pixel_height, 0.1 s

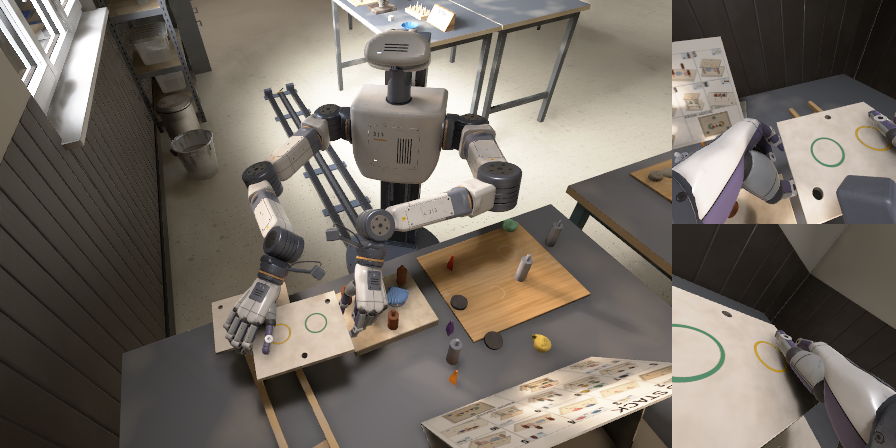R -233 781 416, -18 92 -35, -41 -39 -82, 0, tips 65 95 80, 23 80 104, 5 84 111, -13 79 106, -32 69 91. L -40 753 441, -49 85 -18, -32 2 95, 29, tips 14 -17 124, 15 -77 125, 6 -44 74, -10 -40 66, -21 -39 59. Base. Camera 878, -6 71 70, 100 8 0

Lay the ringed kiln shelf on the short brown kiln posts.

R280330098499496500500t500501500i501495498m500500500r500500500l500500500 L360309126500499501499t510499500i501500500r500500500l500500500 B500500500
